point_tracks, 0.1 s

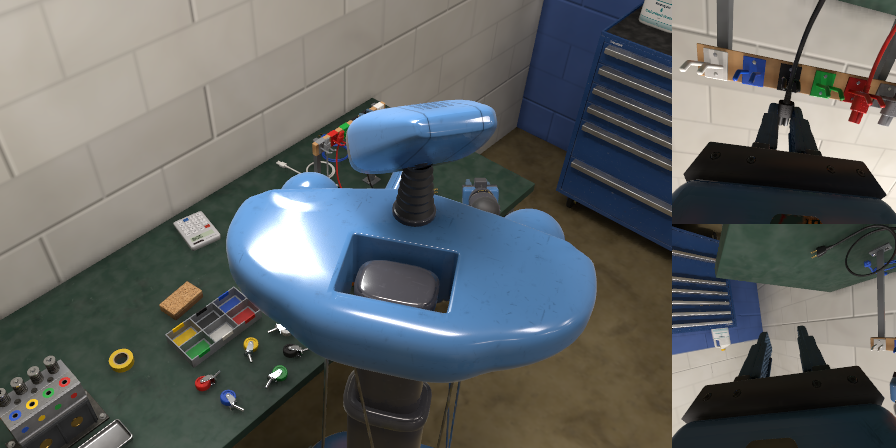R 407 -114 1971, 9 -36 93, -100 0 10, 38. L 90 -317 2004, -70 -35 62, -70 50 -51, 19. Base. Camera 1512, -1 -72 -70
0: (479.8, 197.1, 1.860)
1: (485.6, 183.7, 1.968)
2: (465.3, 183.8, 1.974)
10: (396.3, 126.1, 1.929)
11: (361.0, 118.2, 1.994)
12: (370.0, 112.7, 2.014)
base: (0.000, 0.000, 0.000)

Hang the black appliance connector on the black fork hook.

0: (479.7, 197.1, 1.860)
1: (485.5, 183.7, 1.968)
2: (465.2, 183.8, 1.974)
10: (394.6, 128.2, 1.939)
11: (361.8, 119.0, 2.009)
12: (366.4, 116.1, 2.019)
